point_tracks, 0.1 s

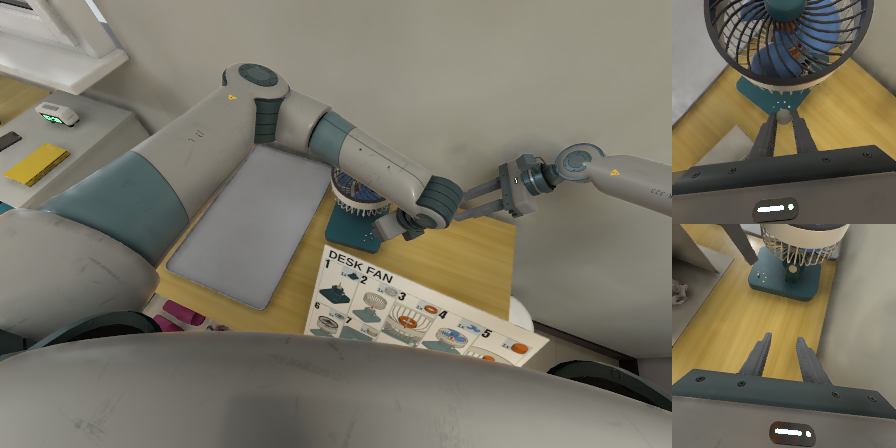R 337 -43 716, -58 29 76, 20 -85 48, 46. L 121 16 685, -17 19 97, 88 -42 24, 27. Base. Head 6 60. Camera 1503, 0 -49 -87
0: (505.6, 190.2, 0.625)
1: (458.7, 217.6, 0.700)
2: (458.0, 197.5, 0.732)
10: (400.2, 219.4, 0.569)
11: (388.9, 225.2, 0.691)
12: (373.9, 232.8, 0.680)
base: (0.000, 0.000, 0.000)
head: (0.101, 1.052)

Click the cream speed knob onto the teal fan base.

0: (505.4, 190.1, 0.625)
1: (458.6, 217.5, 0.700)
2: (457.9, 197.4, 0.732)
10: (391.0, 223.1, 0.602)
11: (377.8, 229.8, 0.720)
12: (371.3, 233.1, 0.715)
